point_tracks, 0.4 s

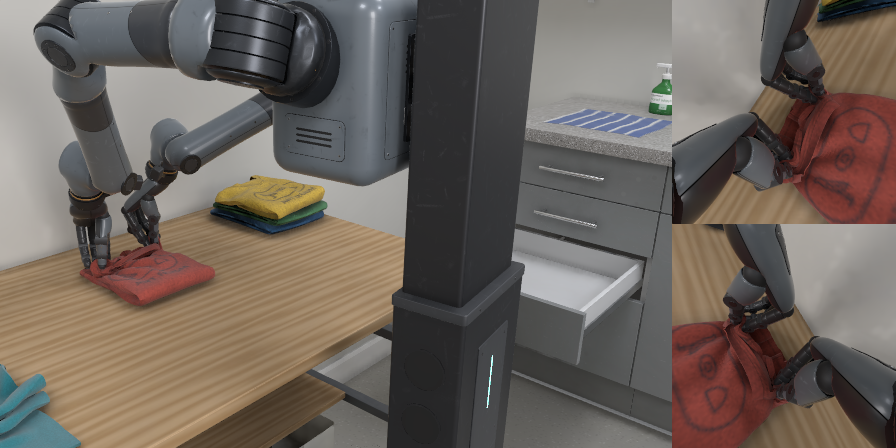R -386 33 1534, 23 93 30, -95 14 28, 0, tips 15 43 124, 24 55 126, 6 60 124, -13 49 121. L -459 72 1444, 8 99 13, 36 9 -93, 0, tips 14 -39 123, 24 -52 125, 6 -54 125, -13 -47 121. Base. Camera 1394, 2 -94 -34
0: (132.7, 184.6, 1.498)
1: (154.6, 238.0, 1.531)
2: (146.2, 239.3, 1.536)
3: (0.015, 0.043, 0.124)
4: (0.024, 0.055, 0.126)
5: (0.006, 0.060, 0.124)
6: (-0.013, 0.049, 0.121)
10: (94.8, 199.3, 1.429)
11: (102.3, 260.5, 1.435)
12: (101.6, 259.1, 1.453)
13: (0.014, -0.039, 0.123)
14: (0.024, -0.052, 0.125)
15: (0.006, -0.054, 0.125)
16: (-0.013, -0.047, 0.121)
base: (0.000, 0.000, 0.000)

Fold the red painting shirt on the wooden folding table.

0: (133.8, 184.1, 1.499)
1: (162.8, 237.0, 1.528)
2: (136.1, 239.9, 1.544)
3: (0.017, 0.015, 0.123)
4: (0.026, 0.076, 0.125)
5: (0.006, 0.078, 0.124)
6: (-0.015, 0.078, 0.122)
10: (94.0, 199.3, 1.426)
11: (102.3, 262.4, 1.418)
12: (100.1, 256.6, 1.475)
13: (0.017, -0.015, 0.123)
14: (0.026, -0.078, 0.124)
15: (0.006, -0.073, 0.124)
16: (-0.015, -0.077, 0.121)
